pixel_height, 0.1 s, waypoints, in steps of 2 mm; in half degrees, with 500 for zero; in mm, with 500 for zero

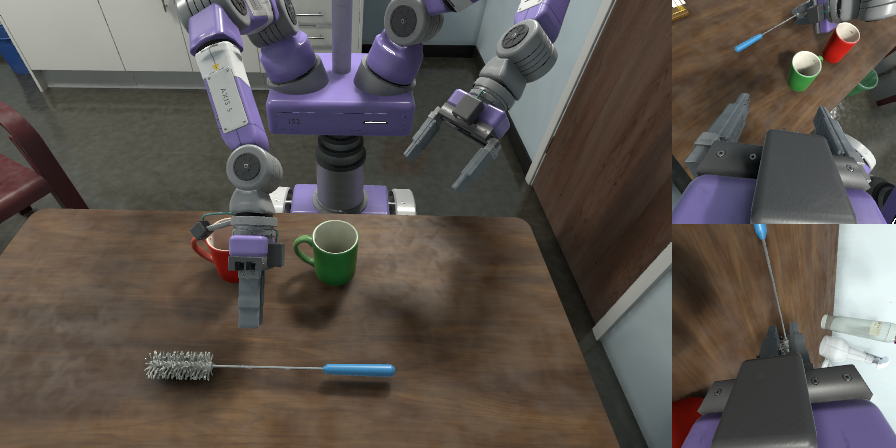R -128 545 318, -2 64 -77, -2 -77 -64, 17. L 162 425 524, -60 65 -47, -62 0 78, 94. Camera 1369, 0 73 69, 100 0 0

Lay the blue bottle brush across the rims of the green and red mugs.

R251318411500500500500 L435167472499499500500
